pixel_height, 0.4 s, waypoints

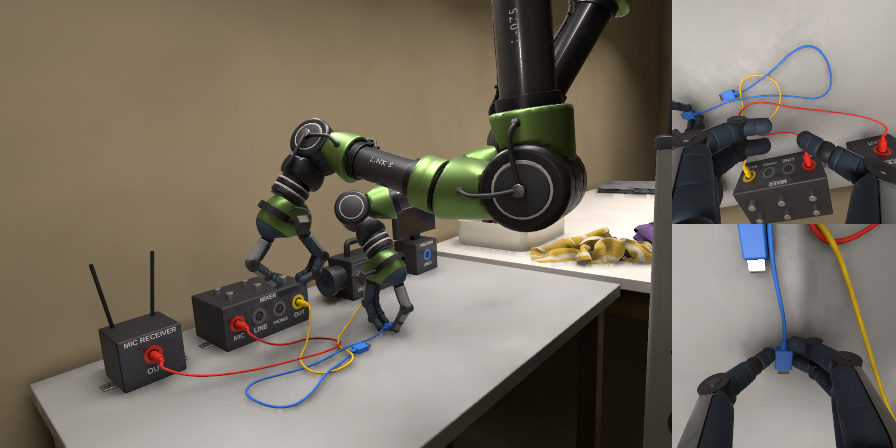R 78 368 881, 0 100 0, -72 0 69, 15, tips 0 -18 145, 12 13 147, -12 15 147. L -94 233 744, 0 100 0, -92 0 -39, 24, tips 0 21 130, 12 -20 130, -12 -20 131. Base. Camera 385, -1 18 98, 100 7 0

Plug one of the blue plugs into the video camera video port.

R387323015500500500485t500521490i500485493m500483493 L290285151500500500501t500500500i500501500m500500500 B500500500
